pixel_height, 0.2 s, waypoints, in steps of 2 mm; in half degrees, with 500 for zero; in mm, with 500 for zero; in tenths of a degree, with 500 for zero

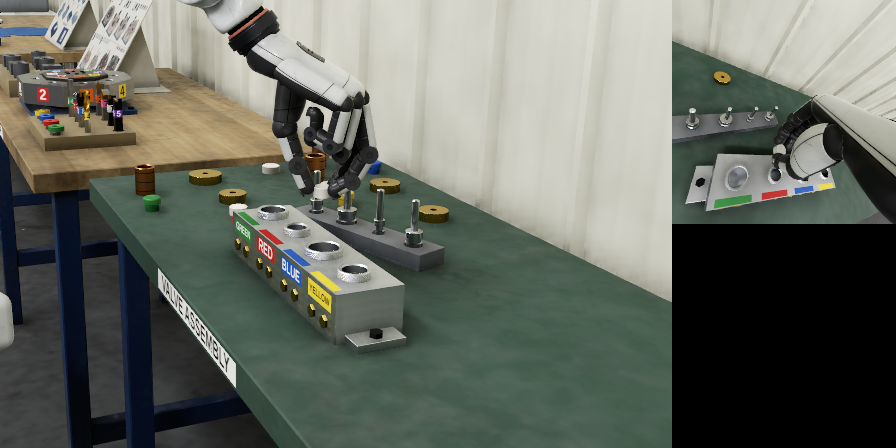R -9 304 1113, 2 100 1, 100 -2 -1, 15, tips 22 48 176, 34 84 178, 9 85 177, -14 61 80, -31 60 73. Base. Camera 1275, 1 31 95, 100 -3 0

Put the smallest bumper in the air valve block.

R301194479500500501486t502509498i499495498m500497499r500500500l501500500
